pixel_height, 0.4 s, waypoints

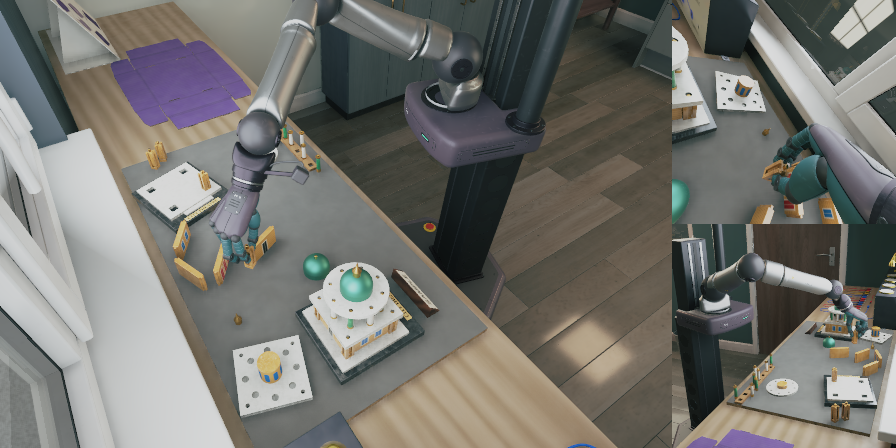R -181 693 580, 0 100 0, -47 0 -88, 13, tips 15 30 124, 24 57 126, 7 59 125, -10 42 57, -22 41 51. Base. Camera 798, 0 73 69, 100 1 0

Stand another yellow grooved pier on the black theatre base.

R210219116501517500487t502512497i498493498m500495498r499501499l500500500
